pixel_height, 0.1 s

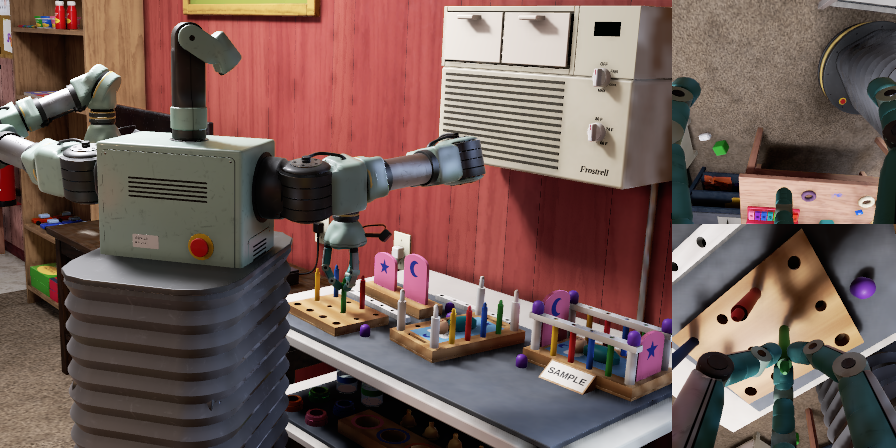R 32 569 1859, 0 100 0, -50 0 -86, 7, tips 0 -11 146, 10 6 146, -10 5 147. L -530 381 1969, 0 100 0, 97 0 -26, 142, tips 0 82 147, 71 -41 147, -71 -41 147. Base. Camera 669, 1 23 97, 100 -2 0

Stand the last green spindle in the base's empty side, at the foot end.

R350271128500500500493t500511494i486492491m515492490 L104186288500500500500 B500500500
